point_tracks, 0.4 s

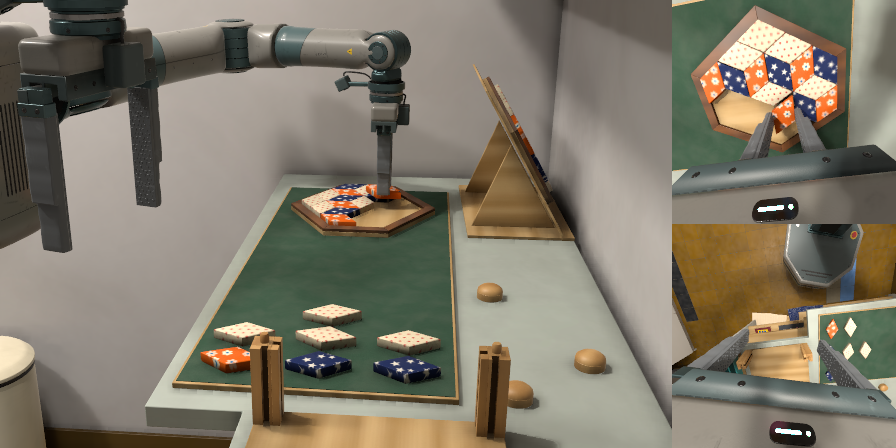R -215 -10 762, 0 95 32, 37 -30 88, 128. L 94 -76 1585, 0 95 32, 12 -32 94, 40. Base. Camera 500, 0 -95 -32
0: (93.0, 84.5, 0.723)
1: (52.0, 237.8, 0.696)
2: (149.8, 191.7, 0.827)
10: (384.5, 123.5, 1.546)
11: (384.0, 180.1, 1.613)
12: (382.1, 188.5, 1.557)
base: (0.000, 0.000, 0.000)

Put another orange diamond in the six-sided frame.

10: (383.7, 129.3, 1.552)
11: (383.1, 186.2, 1.614)
12: (381.5, 193.3, 1.567)
